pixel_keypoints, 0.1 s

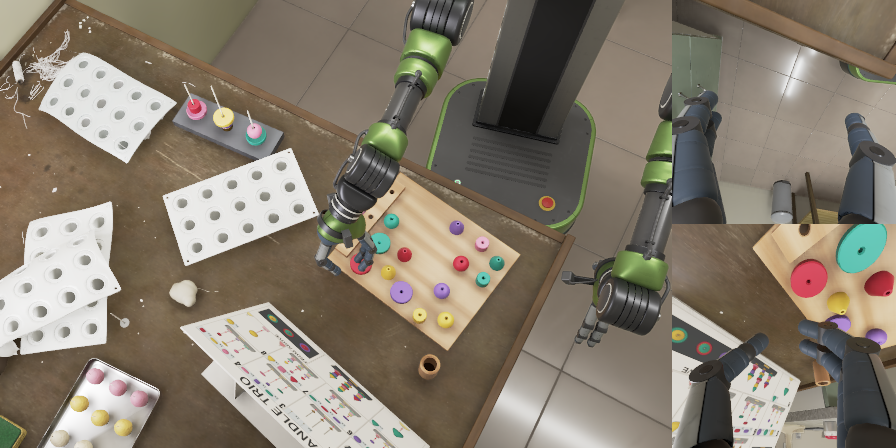R 24 80 1328, 13 67 73, 94 -31 12, 31, tips 0 -25 146, 12 23 146, -12 23 147. L 484 148 1276, 6 38 93, 28 -90 35, 126, tips 0 75 145, 12 -74 147, -12 -74 147. Camera 1357, -6 -38 -92

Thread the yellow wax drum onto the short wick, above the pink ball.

R535536495531602495555583498t500500500i500500500m500499500
